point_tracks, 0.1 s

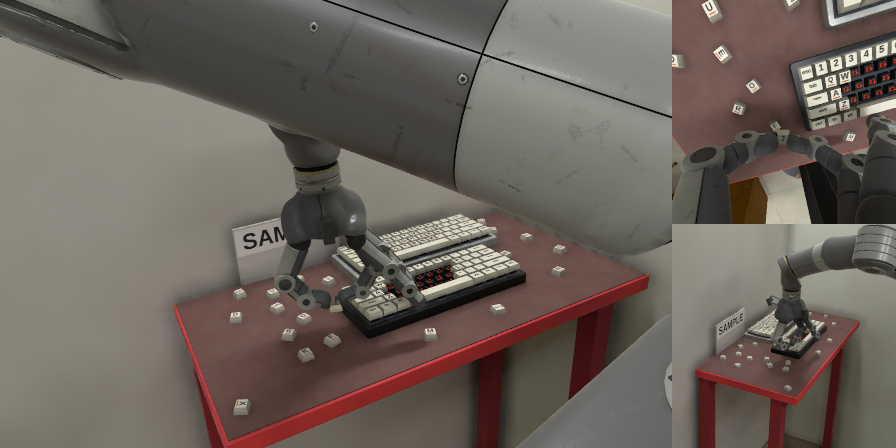R 0 111 733, 13 91 38, 98 -16 6, 9, tips 0 -19 158, 30 111 168, 0 13 160, -30 111 168. Camera 443, -8 -92 -38
0: (323.8, 224.2, 0.687)
1: (325.3, 303.0, 0.733)
2: (345.1, 299.5, 0.734)
3: (0.000, -0.019, 0.158)
4: (0.030, 0.111, 0.168)
5: (0.000, 0.013, 0.160)
6: (-0.030, 0.111, 0.168)

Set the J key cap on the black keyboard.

0: (352.8, 214.8, 0.711)
1: (356.2, 291.1, 0.757)
2: (369.3, 288.1, 0.759)
3: (0.000, -0.017, 0.156)
5: (0.000, 0.010, 0.159)
